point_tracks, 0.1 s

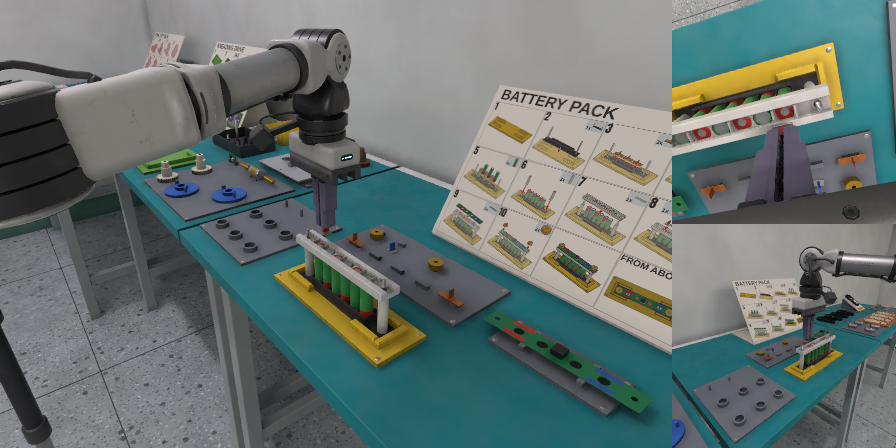R -15 -9 666, 2 90 44, -57 -35 75, 3. Base. Camera 409, -1 -89 -45
0: (321.6, 136.9, 0.613)
1: (328.9, 219.5, 0.657)
2: (320.4, 214.2, 0.674)
base: (0.000, 0.000, 0.000)

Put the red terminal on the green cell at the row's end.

0: (316.6, 144.2, 0.613)
1: (322.9, 225.9, 0.659)
2: (315.2, 221.1, 0.674)
